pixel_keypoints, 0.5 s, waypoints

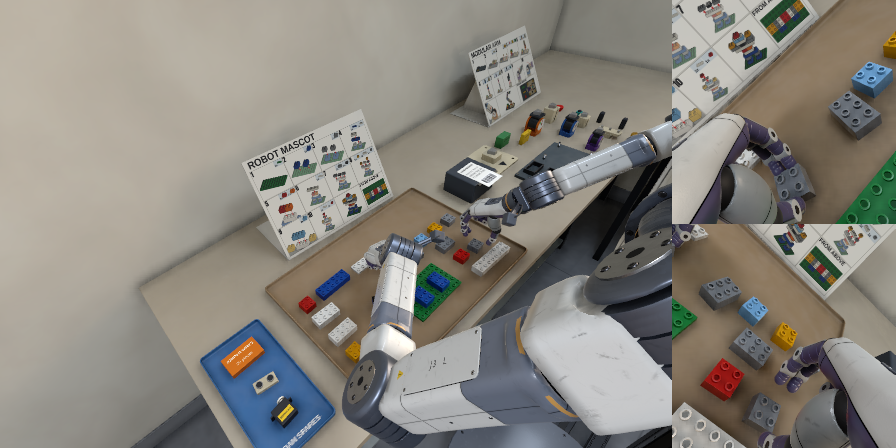R 386 32 995, 8 73 68, -72 -43 55, 48, tips 15 15 124, 24 78 125, 6 78 125, -10 40 66, -22 39 60. L 142 124 963, 19 68 71, 39 61 -69, 26, tips 15 -26 124, 23 -67 125, 7 -67 125, -10 -43 56, -22 -42 51. Base. Camera 784, -8 -73 -68

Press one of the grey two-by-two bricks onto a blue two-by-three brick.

R649465500653525498627507503t500500500i500500500m500501500r500500500l500500500 L549526501559584492546556509t500512500i500488500m500488500r500502507l500501503 B500500500
